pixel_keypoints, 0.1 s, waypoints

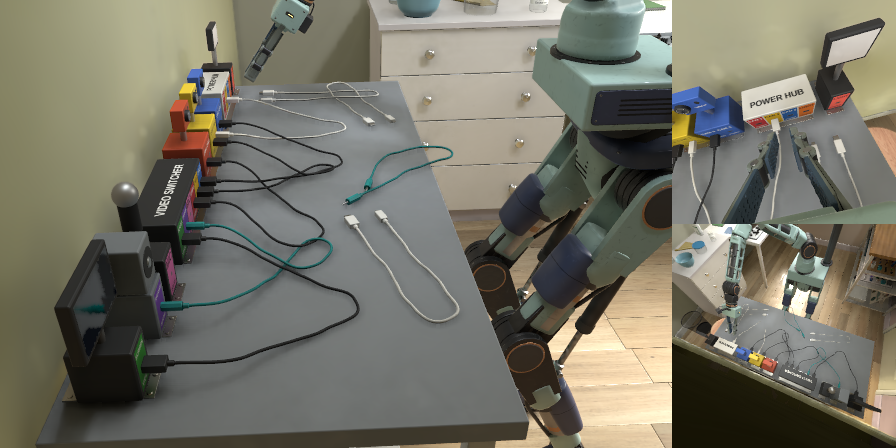R -180 -339 1384, -56 72 42, -3 -52 85, 22. Base. Camera 1313, -2 -86 -51

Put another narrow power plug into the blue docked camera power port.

R461206536433277535433269534 B500500500
